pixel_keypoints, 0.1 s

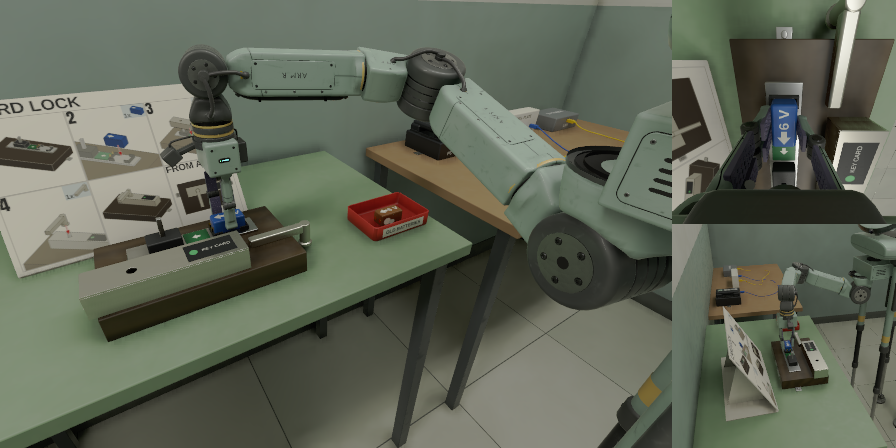R -201 -18 661, -2 85 53, 52 46 -72, 30. Base. Camera 1239, 2 -85 -53

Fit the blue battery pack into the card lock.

R382400508390486492393494523 B500500500
